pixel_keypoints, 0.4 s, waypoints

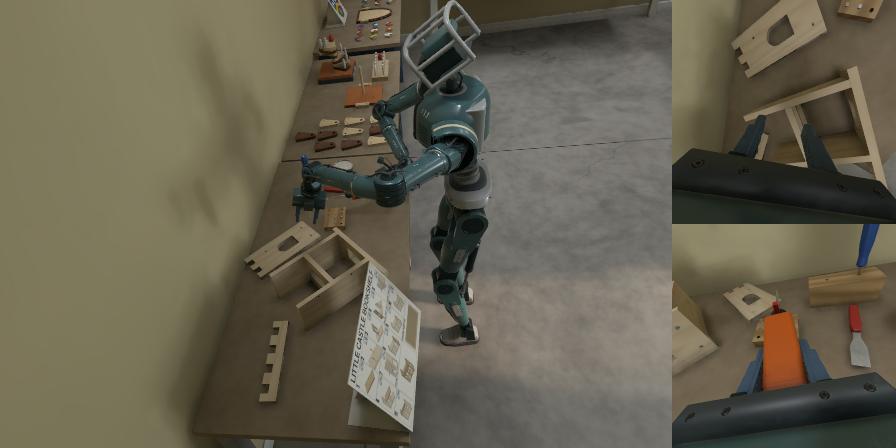R 124 -139 1985, -81 48 34, -10 -67 73, 42. L -105 -17 1648, -15 72 67, 99 12 10, 50. Base. Camera 1386, -17 -71 -68

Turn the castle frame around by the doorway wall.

R552428500529455502527444497 L474499503486531506469541499 B500500500
